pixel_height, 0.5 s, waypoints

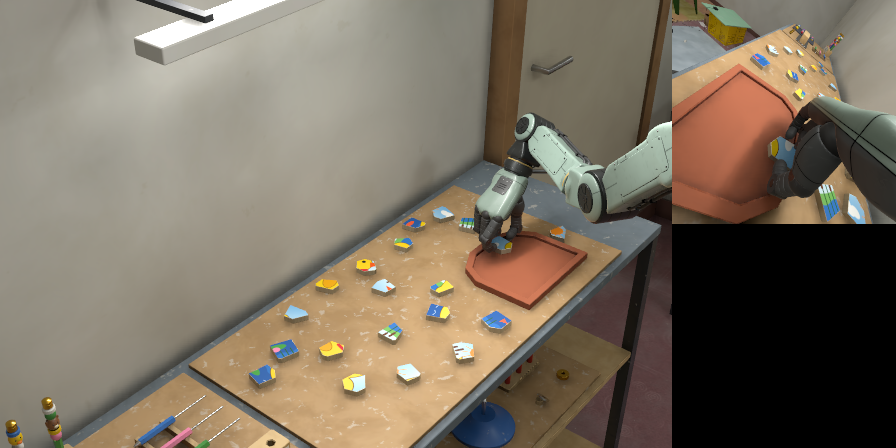R 338 1200 1758, 0 100 0, -72 0 -69, 25, tips 22 25 129, 23 87 131, 8 52 89, -13 49 79. Base. Camera 1227, -1 54 84, 100 2 0

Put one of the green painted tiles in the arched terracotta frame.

R493238051500501500503t500499499i499502499m500500500r500500500
